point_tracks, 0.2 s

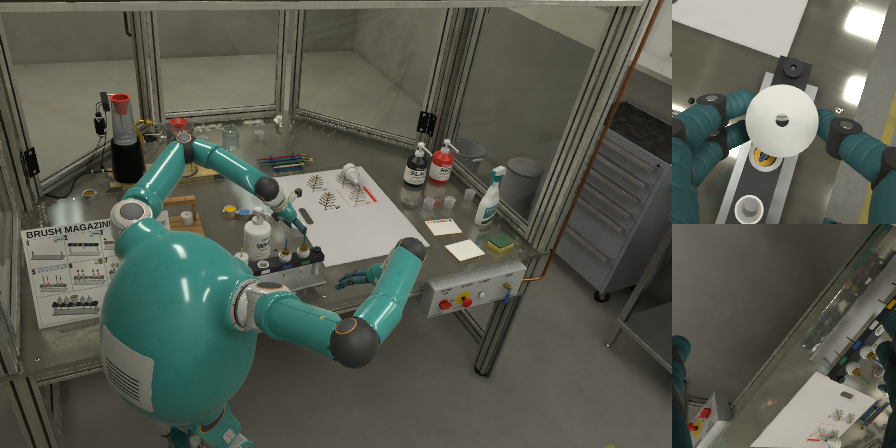R 74 195 1442, -41 55 73, -81 -59 -1, 126, tips 0 -75 146, 12 74 147, -12 74 147. L -125 10 1832, 33 48 81, 65 50 -57, 37, tips 0 27 145, 12 -26 146, -12 -28 146. Base. Camera 1334, 11 -81 -58
0: (385.5, 276.0, 1.355)
1: (386.4, 314.9, 1.443)
2: (340.7, 281.9, 1.442)
3: (0.000, -0.075, 0.146)
4: (0.012, 0.074, 0.147)
5: (-0.012, 0.074, 0.147)
10: (282.1, 207.7, 1.735)
11: (302.4, 230.4, 1.816)
12: (291.8, 221.7, 1.848)
13: (0.000, 0.027, 0.145)
14: (0.012, -0.026, 0.146)
15: (-0.012, -0.028, 0.146)
base: (0.000, 0.000, 0.000)

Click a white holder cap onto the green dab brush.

0: (385.6, 276.1, 1.355)
1: (386.4, 315.0, 1.443)
2: (340.7, 281.9, 1.441)
10: (288.2, 207.5, 1.754)
11: (306.3, 229.1, 1.839)
12: (298.5, 222.8, 1.863)
13: (0.000, 0.005, 0.138)
14: (0.012, -0.010, 0.141)
15: (-0.012, -0.008, 0.140)
